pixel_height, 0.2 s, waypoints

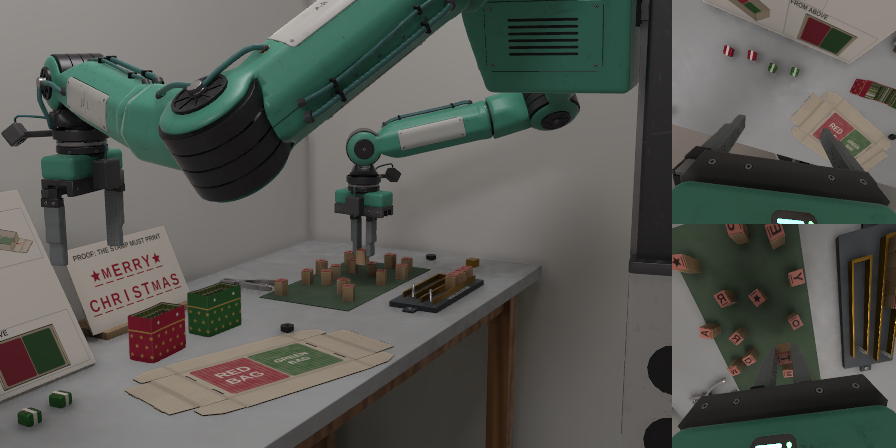R 53 408 1837, 0 100 1, 84 1 -55, 20. L -320 252 1168, 0 100 0, 35 0 94, 110. Base. Camera 486, 0 19 98, 100 1 0

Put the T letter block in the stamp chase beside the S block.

R372249078500455500480 L087245234500500500500 B500500500
